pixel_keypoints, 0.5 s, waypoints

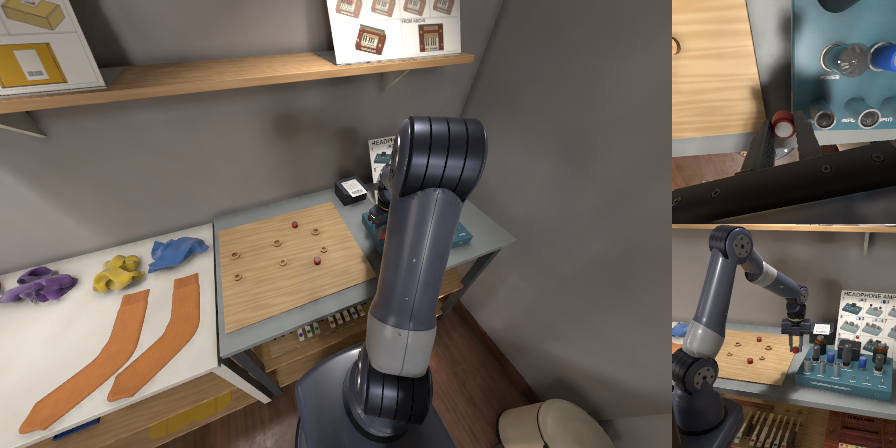R 156 31 777, -1 70 72, 84 -39 38, 25. Base. Camera 1567, 0 -70 -72

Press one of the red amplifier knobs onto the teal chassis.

R609450544594494542601489535 B500500500
